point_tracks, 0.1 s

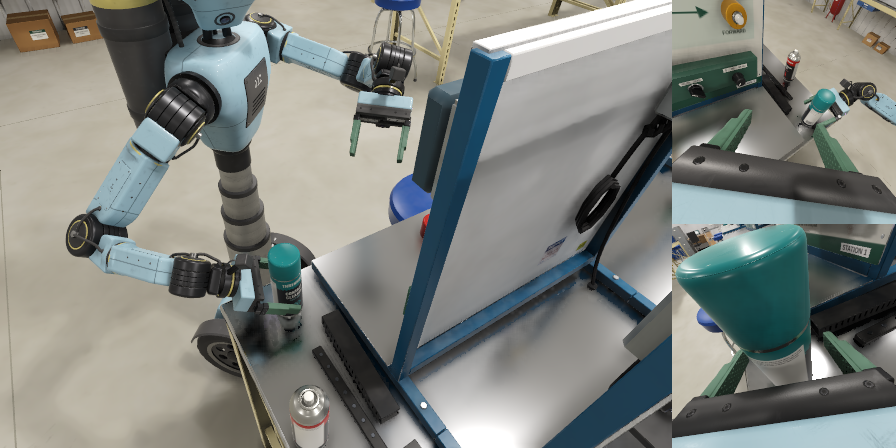R -101 136 892, 85 17 50, 26 69 -68, 104. L 83 -146 849, -19 96 -19, -98 -16 14, 86. Camera 793, 2 -71 -71
0: (234.0, 280.5, 0.832)
1: (283.1, 264.3, 0.934)
2: (293.7, 310.1, 0.850)
10: (385.0, 98.8, 0.871)
11: (350.0, 148.4, 0.856)
12: (401.2, 155.6, 0.841)

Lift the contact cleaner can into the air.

0: (234.0, 280.5, 0.832)
1: (284.6, 271.1, 0.920)
2: (291.8, 302.2, 0.863)
10: (385.0, 98.8, 0.871)
11: (346.7, 148.0, 0.857)
12: (404.7, 156.1, 0.840)
